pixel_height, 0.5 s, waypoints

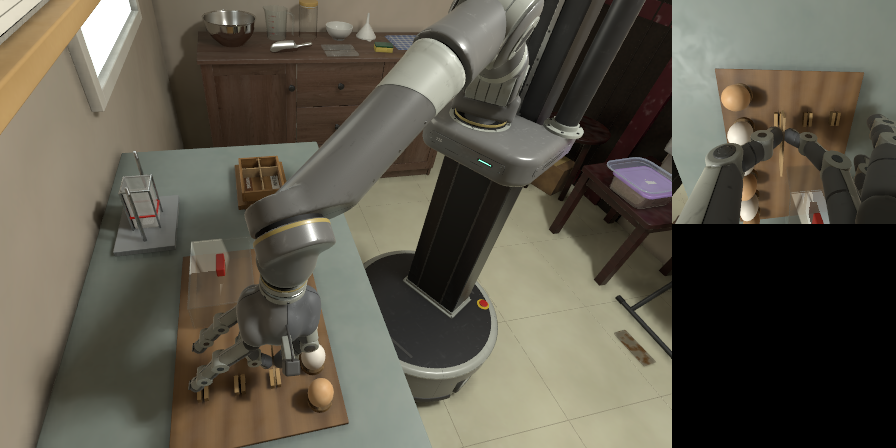R -58 574 310, -10 99 -2, -97 -11 -20, 0, tips 0 -13 176, 30 111 167, 0 9 178, -30 110 168. Base. Camera 676, 5 67 74, 100 -7 0

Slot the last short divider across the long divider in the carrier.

R254260136501550500500t500503499i500500500m500495498r500500500 B500500500
